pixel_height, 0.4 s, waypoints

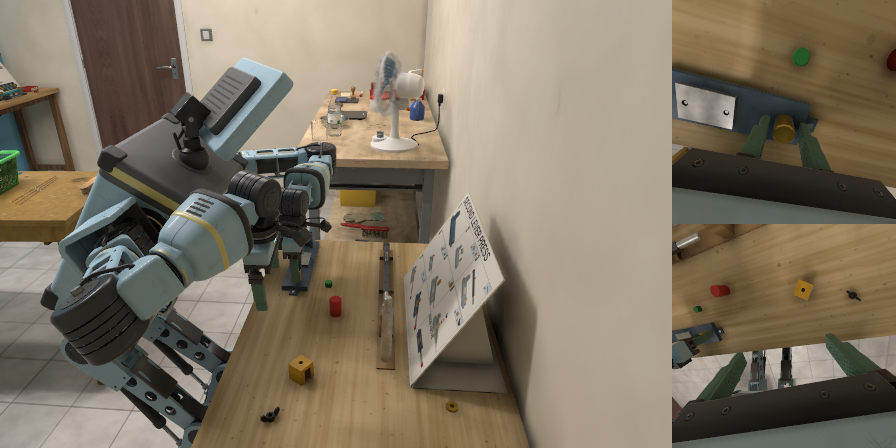R -139 520 827, 2 98 19, -9 19 -98, 110. L -115 692 1150, 1 100 1, -7 1 -100, 39. Base. Camera 732, 0 43 90, 100 1 0

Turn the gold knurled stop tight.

R267282212 L295272039500391499500 B500500500
